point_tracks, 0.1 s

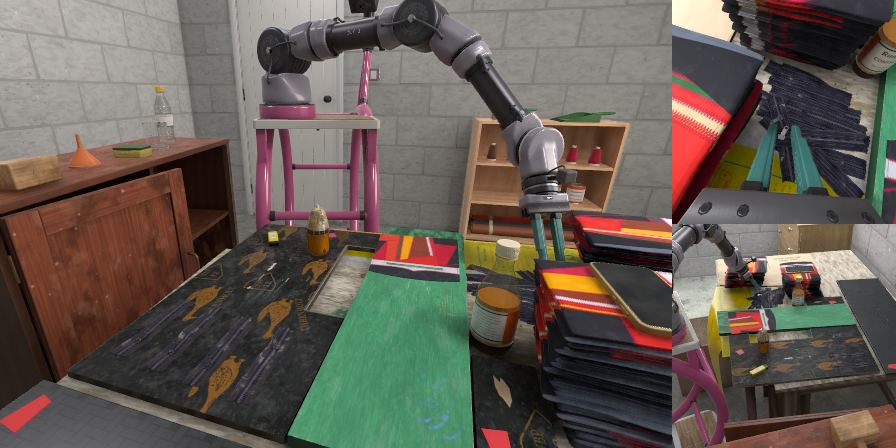R 430 77 702, 3 98 -22, -100 4 6, 20. Camera 381, 0 -94 -35
0: (542.4, 203.6, 0.728)
1: (562.2, 261.6, 0.701)
2: (541.3, 262.3, 0.703)

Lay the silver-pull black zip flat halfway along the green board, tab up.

0: (541.6, 206.5, 0.731)
1: (561.6, 264.2, 0.703)
2: (540.8, 264.9, 0.706)
